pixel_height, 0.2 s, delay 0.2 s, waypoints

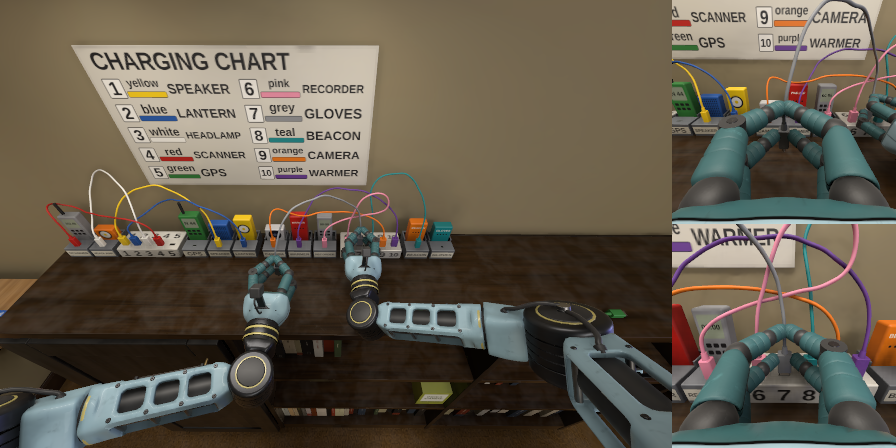R 63 493 482, 0 -4 100, 100 -1 0, 0, tips 19 -3 131, 19 6 132, -19 14 131, -19 -12 131. L -131 462 362, 0 -1 100, 100 0 0, 0, tips 19 5 129, 19 -5 130, -19 -11 131, -19 11 131. Base. Head 0 43. Camera 572, 0 68 73, 100 0 0

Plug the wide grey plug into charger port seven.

R359239065499500500501t500528480i500459465m500459470r500540470 L275265110500502500500t500475483i500536470m500540470r500460471 B500499500 E500500
